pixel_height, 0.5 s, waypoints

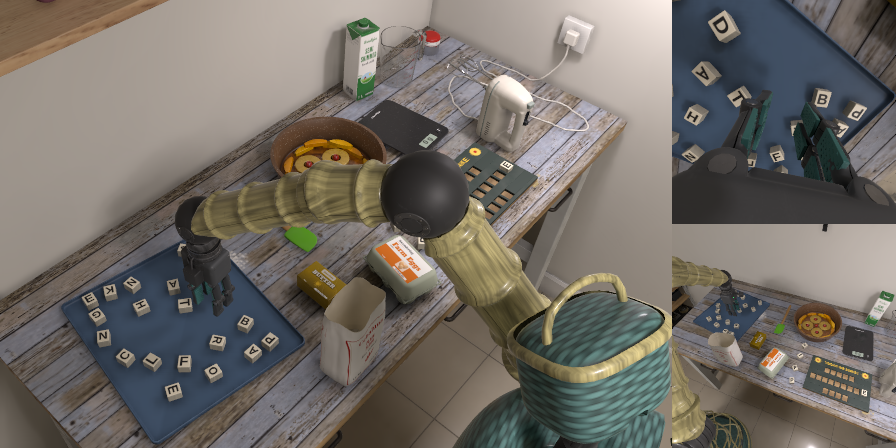R -207 1127 822, 1 100 0, 83 -1 -56, 40. Base. Camera 1217, 3 74 68, 100 -4 0

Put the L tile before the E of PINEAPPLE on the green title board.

R142351073499497501500 B500500500
